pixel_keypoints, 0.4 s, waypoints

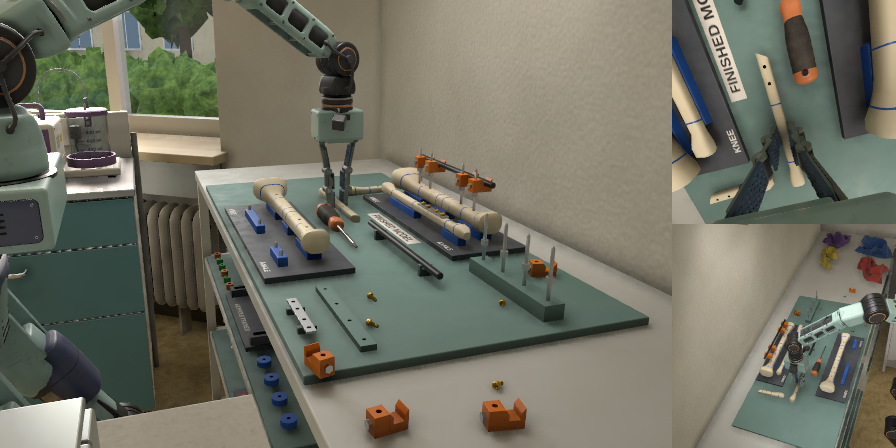R 2 -57 1281, 0 96 29, -95 9 -29, 15. Base. Camera 357, 0 -96 -29

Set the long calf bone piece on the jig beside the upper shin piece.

R494336477500424477487425479 B500500500
